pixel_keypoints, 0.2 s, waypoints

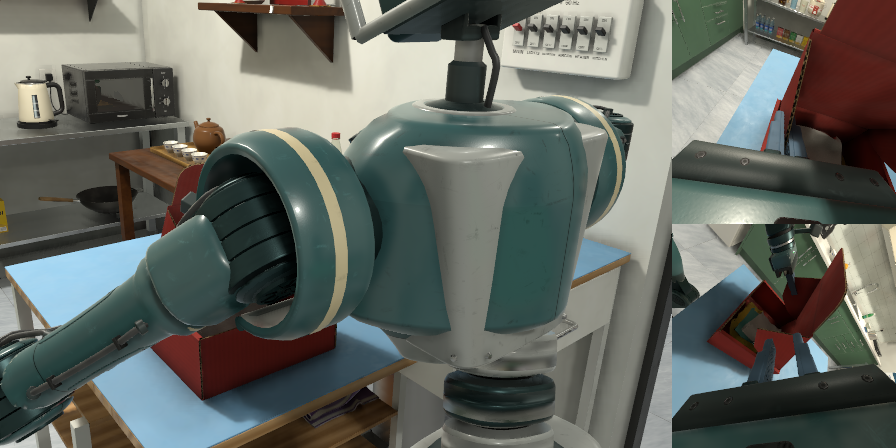R 2 -62 1064, -78 57 -26, -55 -82 -16, 26. L -237 68 947, -63 16 76, 72 -26 64, 3. Base. Camera 570, 3 -94 -33

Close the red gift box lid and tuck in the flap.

R551387509506454498492420503 L383551501353561502337569499 B500500500
